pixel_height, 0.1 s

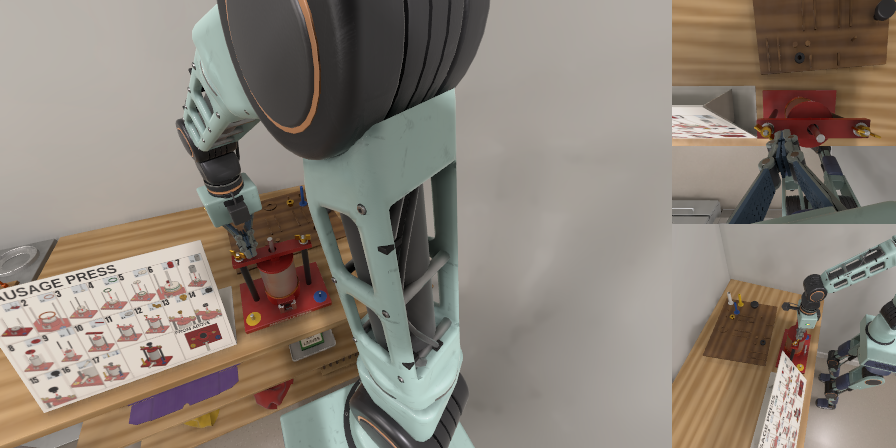R -204 460 384, -1 100 1, 81 0 58, 0. Base. Camera 709, 0 70 71, 100 0 0

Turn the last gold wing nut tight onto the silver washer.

R242256248500500499500 B500500500
